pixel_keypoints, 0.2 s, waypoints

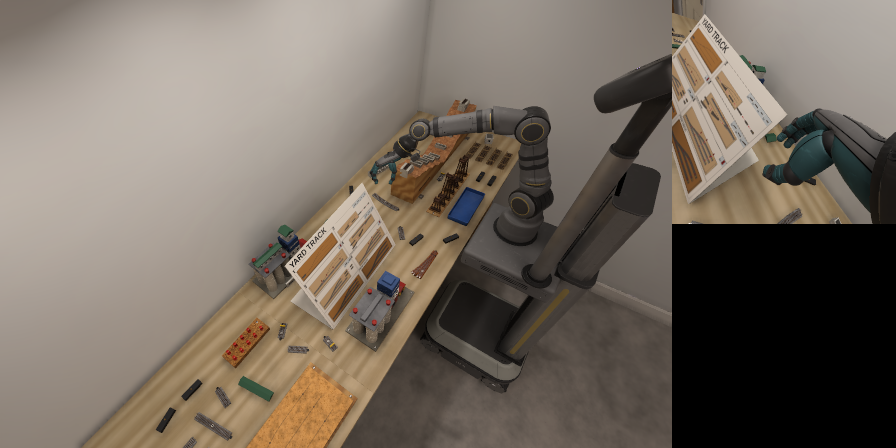R 169 -153 1203, 1 82 57, -98 -10 16, 37, tips 12 15 104, 18 64 106, 4 64 105. Base. Camera 1091, -8 -65 -76

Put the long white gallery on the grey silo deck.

R549363545551412539539409541t500500500i500500500m500500500 B500500500
